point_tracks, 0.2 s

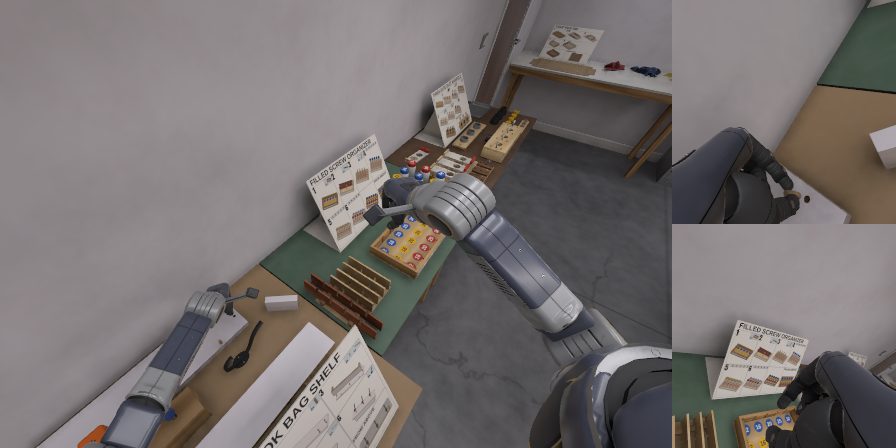R 112 -15 607, -5 50 87, -19 -86 48, 9, tips 15 30 125, 15 64 125, 6 44 74, -10 40 66, -21 40 59. L -315 253 850, 0 70 71, 37 66 -65, 0, tips 15 -37 125, 16 -57 125, 6 -44 69, -10 -41 62, -21 -40 56. Base. Camera 1707, 0 -70 -71
0: (402.4, 180.9, 0.503)
1: (389.7, 222.0, 0.600)
2: (385.8, 210.4, 0.614)
3: (0.015, 0.030, 0.125)
4: (0.015, 0.064, 0.125)
5: (0.006, 0.044, 0.074)
6: (-0.010, 0.040, 0.066)
7: (-0.021, 0.040, 0.059)
10: (217.4, 285.9, 0.764)
11: (229.6, 310.8, 0.843)
12: (228.7, 305.1, 0.856)
13: (0.015, -0.037, 0.125)
14: (0.016, -0.057, 0.125)
15: (0.006, -0.044, 0.069)
16: (-0.010, -0.041, 0.062)
17: (-0.021, -0.040, 0.056)
base: (0.000, 0.000, 0.000)

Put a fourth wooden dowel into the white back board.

0: (402.4, 180.9, 0.503)
1: (389.7, 222.0, 0.600)
2: (385.9, 210.4, 0.614)
6: (-0.010, 0.040, 0.065)
10: (218.9, 287.8, 0.769)
11: (230.9, 312.3, 0.848)
12: (230.0, 306.6, 0.861)
13: (0.016, -0.041, 0.123)
14: (0.017, -0.054, 0.124)
15: (0.006, -0.044, 0.070)
